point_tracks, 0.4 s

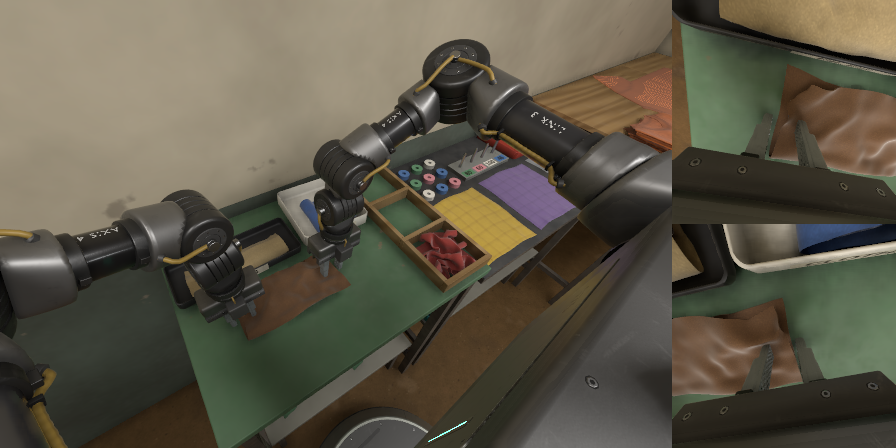R -11 103 721, -8 69 72, 80 -38 46, 31. L -196 190 630, -2 65 76, 84 -40 36, 31. Base. Camera 615, 5 -67 -74
0: (334.2, 232.7, 0.635)
1: (321.5, 271.0, 0.710)
2: (338.9, 261.4, 0.733)
10: (226.3, 285.6, 0.539)
11: (252.7, 307.6, 0.640)
12: (229.2, 320.3, 0.621)
base: (0.000, 0.000, 0.000)

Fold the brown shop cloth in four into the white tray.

0: (333.9, 234.1, 0.636)
1: (321.8, 271.9, 0.712)
2: (338.1, 262.9, 0.734)
10: (226.8, 286.4, 0.543)
11: (252.3, 308.8, 0.642)
12: (230.4, 320.7, 0.625)
